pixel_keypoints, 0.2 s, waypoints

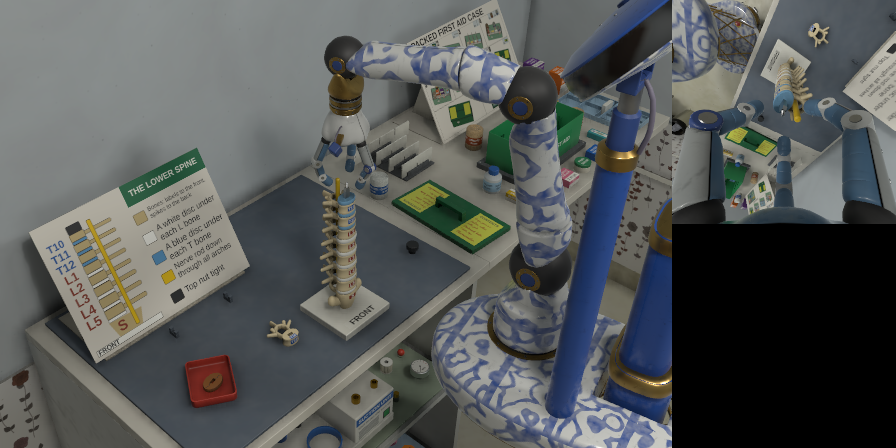R 19 -94 1659, 1 79 61, -74 -40 54, 53, tips 0 -34 146, 30 17 147, -30 17 147. Base. Camera 2102, -1 -79 -61

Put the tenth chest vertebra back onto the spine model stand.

R508334494522424494496406493t500501500i500500500m500500500 B500500500
